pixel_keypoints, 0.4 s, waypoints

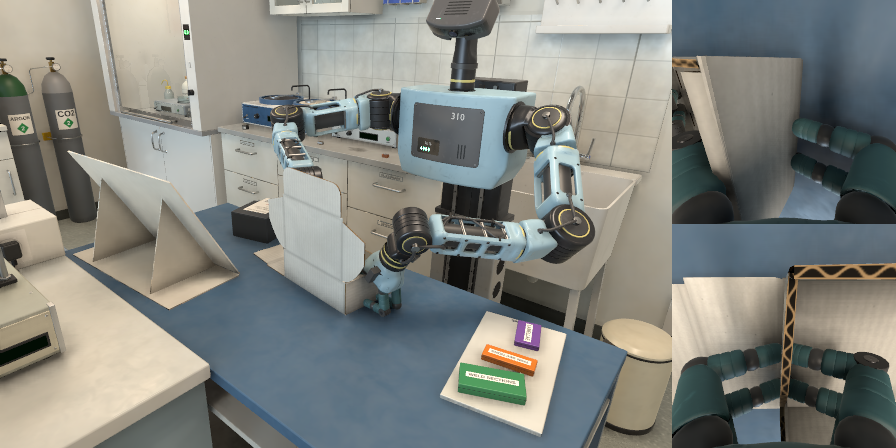R -71 107 1136, -1 93 38, 65 29 -70, 0, tips 18 -7 107, 19 6 107, -19 6 107, -19 -7 107. L 65 160 993, -33 67 67, 57 71 -42, 12, tips 19 14 109, 19 -14 109, -19 -14 109, -19 14 109. Base. Camera 1407, 1 -93 -38

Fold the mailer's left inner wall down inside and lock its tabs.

R470498501468564502473568502t500507495i500490492m500489492r500511492 L552567504533625506526610503t500500500i500502500m500502500r500500501 B500500500
